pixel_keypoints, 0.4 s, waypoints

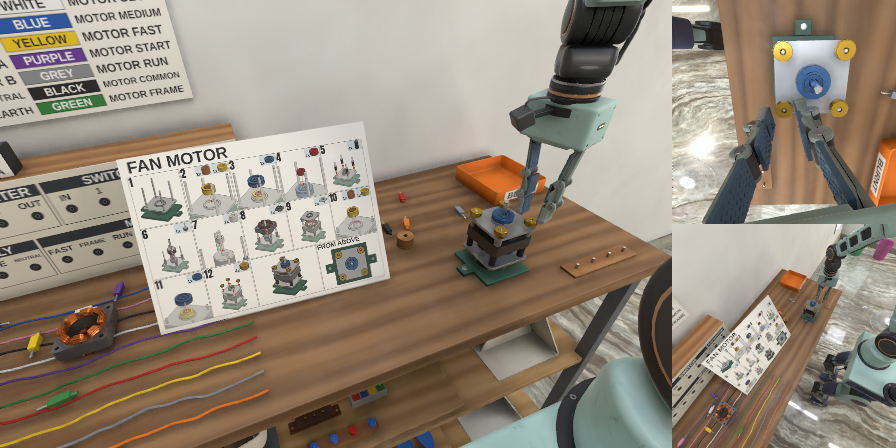R 341 -31 590, 6 81 59, -56 -46 69, 25. Base. Camera 489, -6 -81 -59

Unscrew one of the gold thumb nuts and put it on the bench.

R718377505697486503696464507
